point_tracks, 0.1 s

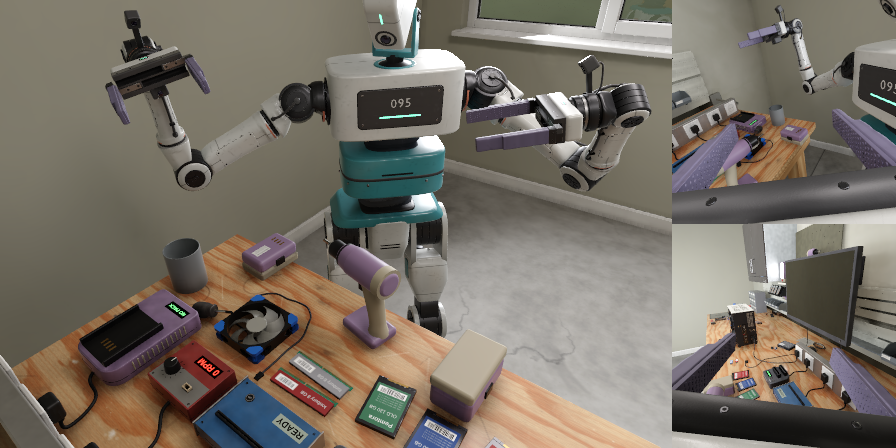R -286 -207 784, 44 55 -71, -88 42 -23, 128. L 266 -178 887, -97 12 21, 11 -54 83, 128. Camera 693, -4 -84 -54
0: (151.2, 75.1, 0.869)
1: (205.1, 82.9, 0.801)
2: (119.7, 115.0, 0.768)
10: (543.9, 117.8, 0.863)
11: (471.1, 114.6, 0.949)
12: (482.2, 144.2, 0.826)

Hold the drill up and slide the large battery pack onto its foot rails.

0: (151.2, 75.1, 0.869)
1: (204.2, 83.2, 0.801)
2: (120.6, 114.7, 0.768)
